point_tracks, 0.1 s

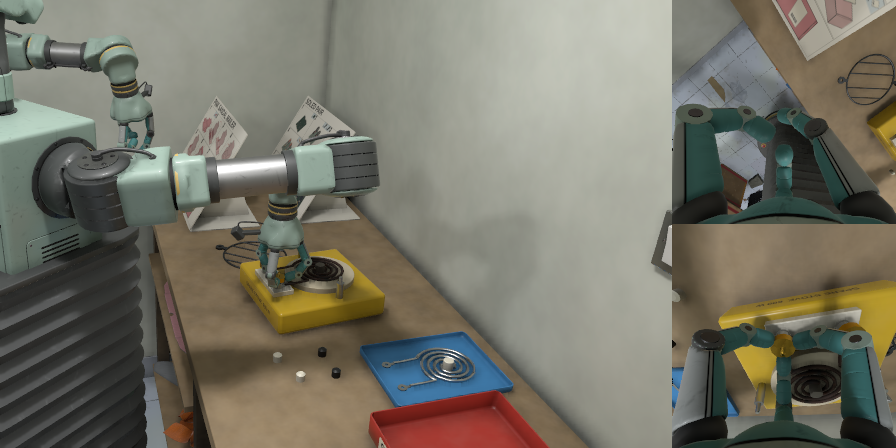R -120 119 1392, -8 91 40, 22 -37 90, 23, tips 0 -20 132, 15 11 132, -17 9 132. L -474 -182 1616, 5 80 59, 97 -19 17, 10, tips 0 -1 147, 16 -9 108, -17 -9 108. Base. Camera 756, 8 -91 -40
0: (280.7, 227.6, 1.344)
1: (274.6, 284.3, 1.372)
2: (280.7, 275.2, 1.411)
3: (0.000, -0.020, 0.132)
4: (0.015, 0.011, 0.132)
5: (-0.017, 0.009, 0.132)
10: (128.3, 103.4, 1.545)
11: (146.3, 147.3, 1.619)
12: (133.9, 149.4, 1.614)
13: (0.000, -0.001, 0.147)
14: (0.016, -0.009, 0.108)
15: (-0.017, -0.009, 0.108)
base: (0.000, 0.000, 0.000)

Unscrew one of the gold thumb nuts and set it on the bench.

0: (280.7, 227.3, 1.343)
1: (269.4, 282.9, 1.375)
2: (285.9, 276.0, 1.408)
3: (0.000, -0.023, 0.132)
4: (0.018, 0.012, 0.132)
5: (-0.018, 0.010, 0.132)
10: (128.3, 103.4, 1.545)
11: (146.2, 147.3, 1.619)
12: (133.8, 149.4, 1.614)
14: (0.016, -0.010, 0.109)
